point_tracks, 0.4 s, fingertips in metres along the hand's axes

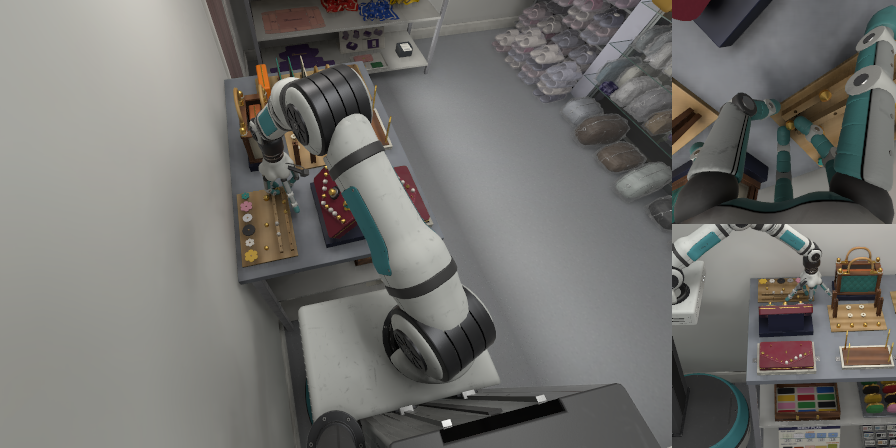R -181 -123 988, 0 50 87, -97 19 -11, 26, tips 0 -21 147, 109 -35 133, 13 17 147, -13 17 147, -111 -36 131. Base. Head -12 60. Camera 824, 0 -50 -87
0: (274.5, 161.6, 0.885)
1: (287.7, 184.8, 0.991)
2: (273.9, 187.3, 0.986)
3 thumb: (0.000, -0.021, 0.147)
4 index: (0.109, -0.035, 0.133)
5 middle: (0.013, 0.017, 0.147)
6 ring: (-0.013, 0.017, 0.147)
7 little: (-0.111, -0.036, 0.131)
base: (0.000, 0.000, 0.000)
head: (-0.207, 1.048)

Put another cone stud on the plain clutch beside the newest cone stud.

0: (272.1, 151.7, 0.848)
1: (285.7, 177.1, 0.954)
2: (272.2, 179.4, 0.949)
4 index: (0.113, -0.036, 0.129)
5 middle: (0.011, 0.016, 0.146)
6 ring: (-0.010, 0.017, 0.146)
7 little: (-0.113, -0.037, 0.130)
